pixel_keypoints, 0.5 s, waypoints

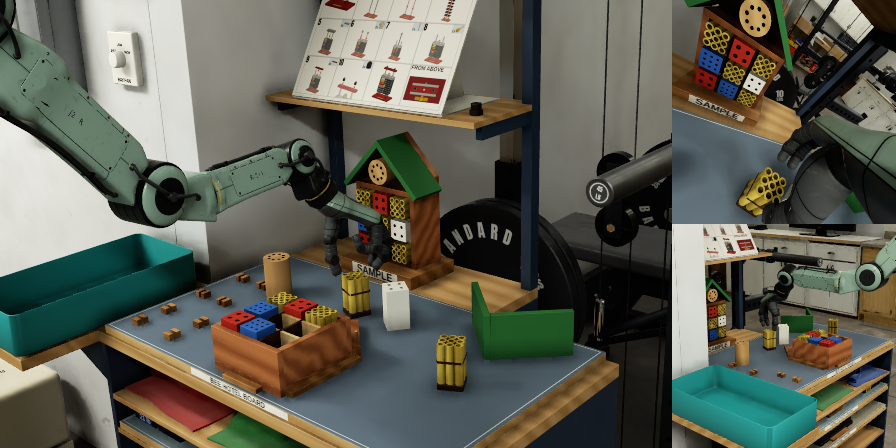R 39 77 1800, 5 95 31, 92 -17 35, 61, tips 19 16 149, 31 96 150, 8 96 150, -13 48 79. Base. Camera 1473, -6 -95 -32

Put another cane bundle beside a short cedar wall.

R516471502499563502538551503t500500500i500500500r500500500 B500500500
